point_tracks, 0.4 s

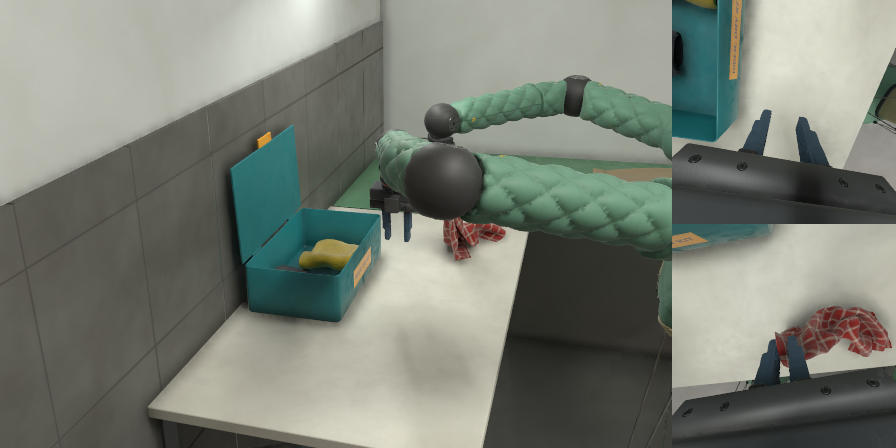R 270 -65 1982, 2 93 36, 21 -36 91, 12. L 139 24 1721, 6 88 47, 94 10 -32, 34. Base. Camera 855, -3 -93 -37
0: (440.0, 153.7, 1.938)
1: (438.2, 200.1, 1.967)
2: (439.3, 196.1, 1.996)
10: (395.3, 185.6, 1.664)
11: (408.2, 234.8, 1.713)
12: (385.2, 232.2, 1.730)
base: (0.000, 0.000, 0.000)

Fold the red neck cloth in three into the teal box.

0: (429.2, 138.0, 1.876)
1: (427.0, 185.9, 1.908)
2: (429.3, 182.6, 1.931)
10: (419.1, 190.3, 1.659)
11: (431.3, 239.3, 1.708)
12: (407.3, 238.8, 1.717)
